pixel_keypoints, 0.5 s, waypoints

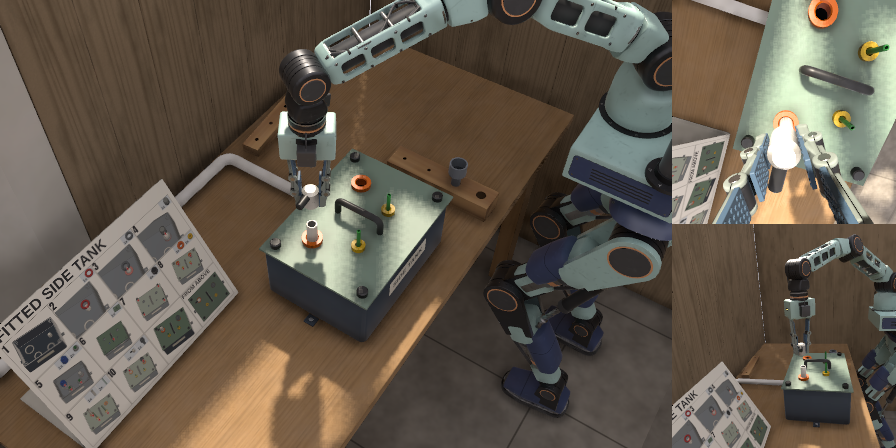R -47 -54 1403, 1 62 78, 100 2 -2, 30. Base. Camera 1324, -1 -63 -78

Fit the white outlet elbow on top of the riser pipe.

R472401503469467503479469503 B500500500
